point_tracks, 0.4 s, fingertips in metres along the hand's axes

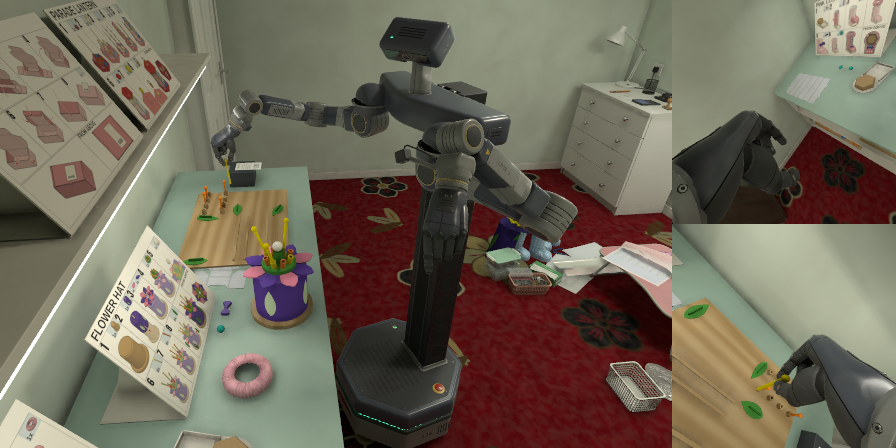R -396 -222 1597, 0 80 60, -97 15 -20, 0, tips 15 38 124, 16 54 125, 7 45 64, -10 42 58, -21 41 52. L 185 68 862, -1 85 53, 31 -50 81, 26, tips 15 -18 125, 15 -75 126, 6 -44 74, -10 -40 66, -22 -39 60. Base. Camera 1730, 0 -85 -53
0: (219.8, 130.6, 1.525)
1: (227.7, 161.0, 1.599)
2: (222.1, 161.7, 1.595)
3 thumb: (0.015, 0.038, 0.124)
4 index: (0.016, 0.054, 0.125)
5 middle: (0.007, 0.045, 0.064)
6 ring: (-0.010, 0.042, 0.058)
7 little: (-0.021, 0.041, 0.052)
10: (437.9, 203.9, 0.799)
11: (431.6, 251.3, 0.880)
12: (428.5, 264.7, 0.843)
13 thumb: (0.015, -0.018, 0.125)
14 index: (0.015, -0.075, 0.126)
15 middle: (0.006, -0.044, 0.074)
16 ring: (-0.010, -0.040, 0.066)
17 little: (-0.022, -0.039, 0.060)
base: (0.000, 0.000, 0.000)

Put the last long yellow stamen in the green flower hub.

0: (232.3, 128.3, 1.416)
1: (239.6, 160.2, 1.495)
2: (233.9, 161.7, 1.487)
3 thumb: (0.015, 0.045, 0.122)
4 index: (0.017, 0.047, 0.123)
6 ring: (-0.010, 0.041, 0.058)
10: (438.1, 204.1, 0.798)
11: (431.7, 251.4, 0.881)
12: (428.5, 264.9, 0.843)
14 index: (0.015, -0.075, 0.125)
